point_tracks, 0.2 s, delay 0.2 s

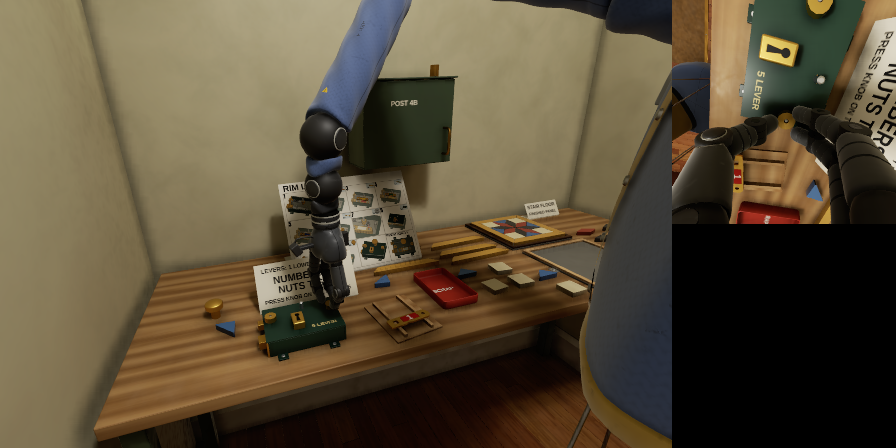R -12 169 760, 5 94 34, -45 -28 85, 16, tips 0 -19 175, 15 20 176, -15 20 177. Base. Camera 484, -5 -94 -34
0: (326.6, 248.9, 0.720)
1: (333.2, 300.7, 0.745)
2: (326.3, 293.2, 0.776)
3: (0.000, -0.019, 0.175)
4: (0.015, 0.020, 0.176)
5: (-0.015, 0.020, 0.177)
base: (0.000, 0.000, 0.000)

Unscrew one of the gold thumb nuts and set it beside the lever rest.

0: (326.3, 249.2, 0.718)
1: (330.0, 303.8, 0.734)
2: (329.0, 290.9, 0.785)
3: (0.000, -0.029, 0.176)
4: (0.015, 0.028, 0.178)
5: (-0.015, 0.028, 0.178)
